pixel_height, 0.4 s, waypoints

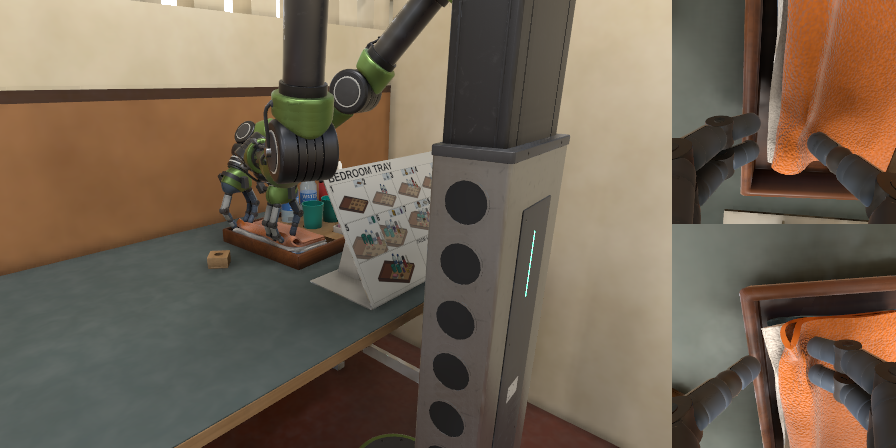R -274 378 1197, 3 100 4, 64 -5 77, 35, tips 0 -26 146, 12 25 147, -12 25 147. L -134 378 1081, 3 100 4, 65 -5 76, 35, tips 0 26 145, 12 -26 146, -12 -26 147. Base. Camera 448, 0 31 95, 100 0 0

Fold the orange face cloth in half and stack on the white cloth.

R239219071497501502499t500500500i500500500m500500500 L283231074497499502499t500500500i500500500m500500500 B500500500
